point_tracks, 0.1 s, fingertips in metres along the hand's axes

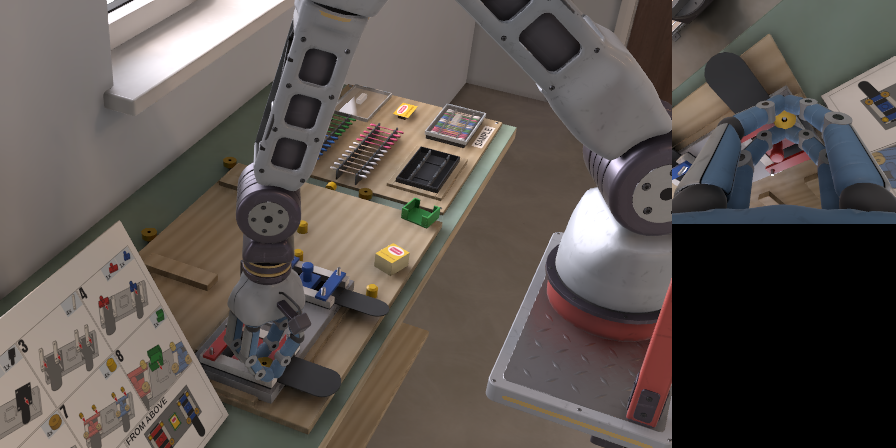R -94 181 1206, -6 83 56, -81 28 -51, 0, tips 19 -4 146, 18 6 146, -18 6 146, -18 -4 146. Camera 899, 6 -83 -56
0: (265.5, 288.6, 1.139)
1: (270.1, 357.6, 1.211)
2: (257.1, 363.1, 1.201)
3 thumb: (0.019, -0.004, 0.146)
4 index: (0.018, 0.006, 0.146)
5 middle: (-0.018, 0.006, 0.146)
6 ring: (-0.018, -0.004, 0.146)

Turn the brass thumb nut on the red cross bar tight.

0: (265.4, 288.6, 1.138)
1: (271.1, 360.0, 1.207)
2: (255.9, 360.8, 1.204)
3 thumb: (0.018, 0.013, 0.137)
4 index: (0.018, -0.018, 0.133)
5 middle: (-0.018, -0.017, 0.133)
6 ring: (-0.018, 0.019, 0.133)
